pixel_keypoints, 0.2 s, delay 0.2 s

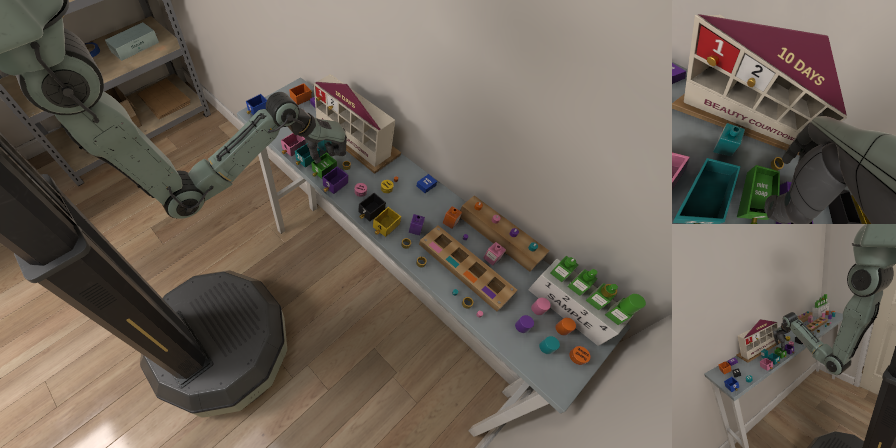R -21 -215 1265, 4 57 82, 93 -31 18, 35, tips 19 18 149, 19 93 150, 8 52 89, -13 48 79. Base. Camera 1008, -2 -55 -83

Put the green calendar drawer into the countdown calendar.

R494355494488397502503396495t500500500i500500500m500500500r500500500 B500500500
